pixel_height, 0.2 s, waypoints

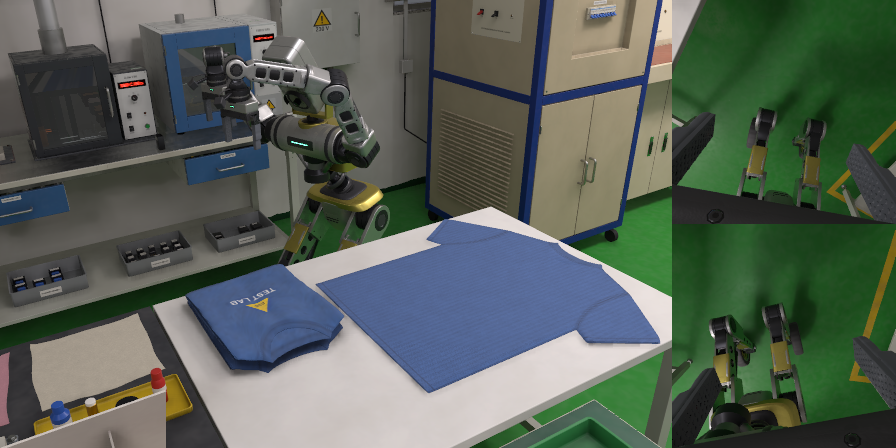R -403 572 2022, 0 100 0, -77 0 64, 110. L -286 548 1707, 0 100 0, -77 0 64, 110. Base. Camera 854, -1 43 90, 100 3 0

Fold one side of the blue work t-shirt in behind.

R220119282500500500500 L242140307 B510501566
